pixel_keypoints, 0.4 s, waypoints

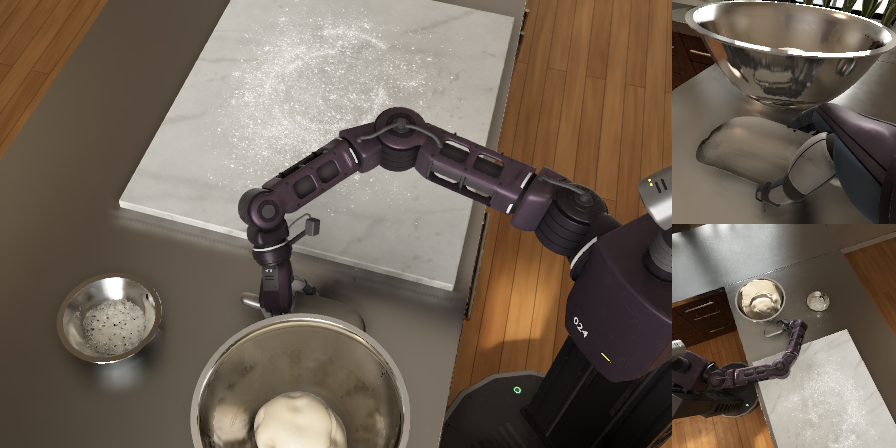R -48 154 1351, 51 56 65, -30 82 -48, 59, tips 13 3 104, 17 77 105, 3 73 105, -11 69 102, -23 72 92. Camera 1229, 4 -58 -81

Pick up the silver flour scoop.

R408508475450560474429605478t503543492i500470497m501487498r500493499l500501500
